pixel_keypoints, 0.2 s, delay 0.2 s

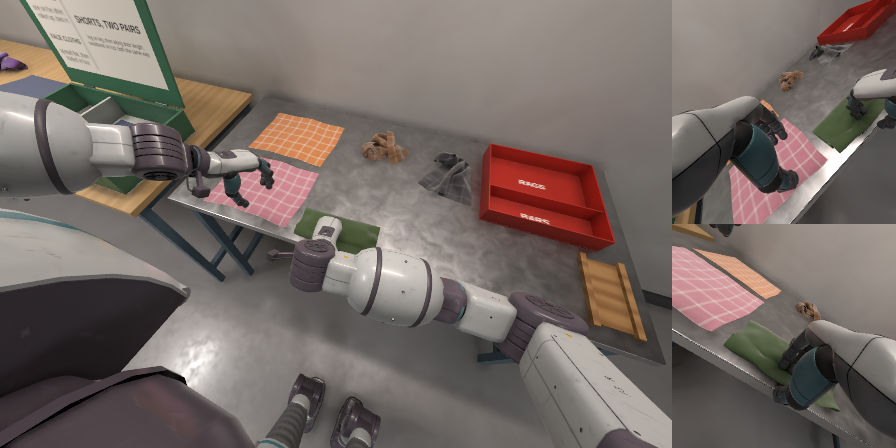R -24 60 729, 5 39 92, 31 -88 35, 33, tips 21 32 153, 30 85 155, 6 84 155. L -222 -88 659, 5 49 87, -63 70 -35, 60, tips 22 -18 153, 30 -98 154, 6 -98 154. Base. Head 24 57. Camera 671, 0 -54 -84

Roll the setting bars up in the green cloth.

R485517479486551477490531477t500500500i500498499m500500500 L401404500t500499500i500500500m500500500 E500500
